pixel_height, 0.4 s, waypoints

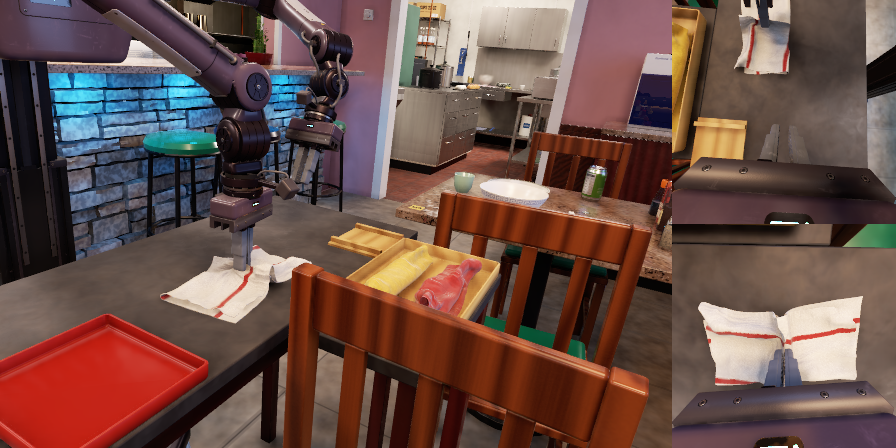R -132 341 751, 0 100 0, -41 0 -91, 2. L -54 252 1007, -21 91 -37, -86 0 51, 13. Base. Camera 379, 3 33 94, 100 -8 0

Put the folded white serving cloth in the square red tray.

R244193162501503501501 L300177126 B500500500
